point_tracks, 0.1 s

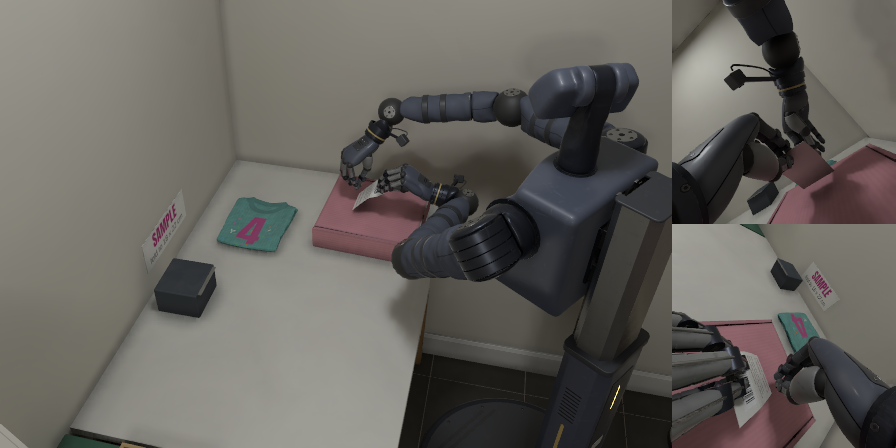R 59 -111 1939, 0 77 63, -91 26 -31, 0, tips 14 42 123, 21 51 126, 4 50 125, -12 51 121, -28 53 109. L 127 -107 1887, -85 20 49, 43 78 44, 0, tips 16 -40 123, 21 -51 125, 4 -50 125, -12 -47 122, -28 -49 110. Base. Camera 1264, 0 -77 -63
0: (357.0, 146.1, 1.863)
1: (359.6, 181.9, 1.943)
2: (353.0, 183.7, 1.936)
3: (0.014, 0.042, 0.123)
4: (0.021, 0.051, 0.126)
5: (0.004, 0.050, 0.125)
6: (-0.012, 0.051, 0.121)
7: (-0.028, 0.053, 0.109)
10: (423.2, 172.7, 1.828)
11: (383.9, 186.1, 1.891)
12: (380.9, 180.1, 1.882)
13: (0.016, -0.040, 0.123)
14: (0.021, -0.051, 0.125)
15: (0.004, -0.050, 0.125)
16: (-0.012, -0.047, 0.122)
17: (-0.028, -0.049, 0.110)
base: (0.000, 0.000, 0.000)

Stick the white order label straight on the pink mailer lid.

0: (356.6, 146.4, 1.863)
1: (359.2, 182.1, 1.942)
2: (352.6, 183.9, 1.936)
3: (0.015, 0.044, 0.122)
4: (0.022, 0.049, 0.125)
5: (0.004, 0.049, 0.125)
10: (422.7, 173.3, 1.830)
11: (383.5, 186.7, 1.893)
12: (380.5, 180.7, 1.884)
13: (0.016, -0.051, 0.119)
14: (0.020, -0.043, 0.121)
15: (0.005, -0.046, 0.123)
